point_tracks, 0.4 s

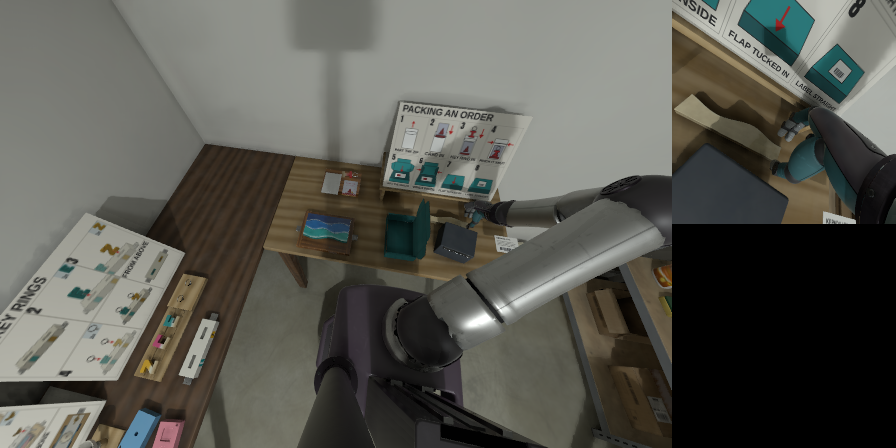R 529 -15 892, -2 53 85, 29 -81 52, 39, tips 15 20 124, 24 74 125, 7 74 125, -10 40 66, -22 39 59. Base. Camera 1632, 0 -48 -88
0: (485.5, 200.7, 0.791)
1: (467.9, 225.3, 0.877)
2: (467.7, 213.5, 0.908)
3: (0.015, 0.020, 0.124)
4: (0.024, 0.074, 0.125)
5: (0.007, 0.074, 0.125)
6: (-0.010, 0.040, 0.066)
7: (-0.022, 0.039, 0.059)
base: (0.000, 0.000, 0.000)

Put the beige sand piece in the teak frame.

0: (484.4, 201.4, 0.795)
1: (467.0, 225.7, 0.882)
2: (466.9, 213.9, 0.912)
5: (0.006, 0.074, 0.125)
7: (-0.021, 0.039, 0.058)
